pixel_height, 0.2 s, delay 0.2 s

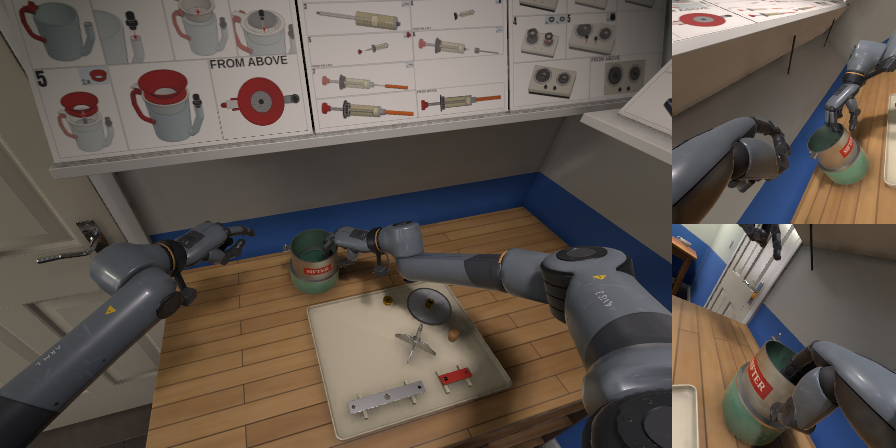R 0 628 575, -34 93 16, -81 -38 46, 20, tips 17 28 123, 25 66 125, 6 65 124, -13 41 64. L -220 494 460, 19 90 39, -41 43 -80, 0, tips 35 -77 94, 29 -110 121, 6 -40 65, -13 -37 60. Base. Camera 742, 0 66 75, 100 0 0

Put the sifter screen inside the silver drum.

R334257120500500500502t500499500i500501499m500502500r500500502 L231255248t500500500i500500500m500500500r500500500 B500500500
